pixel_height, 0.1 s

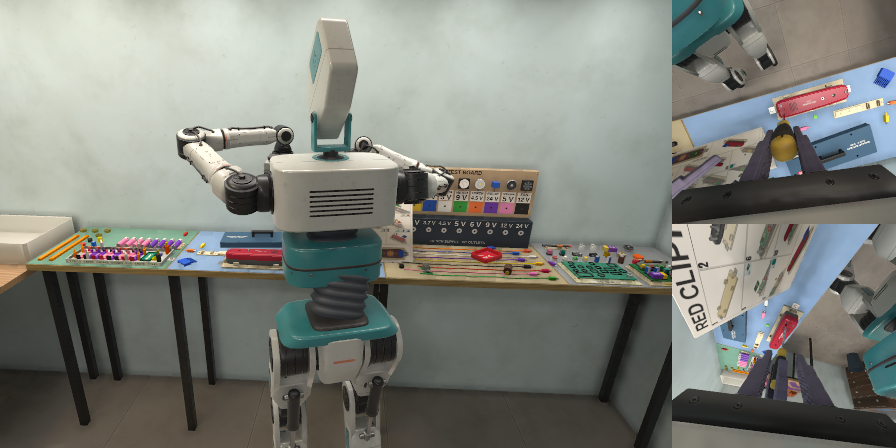R -67 458 1465, -66 73 -16, 24 0 -97, 44. L -175 487 1443, 0 100 0, -99 0 16, 35. Base. Camera 712, 1 35 94, 100 -2 0

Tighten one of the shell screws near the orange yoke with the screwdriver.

R313197254500500500500 L283205230500474500466
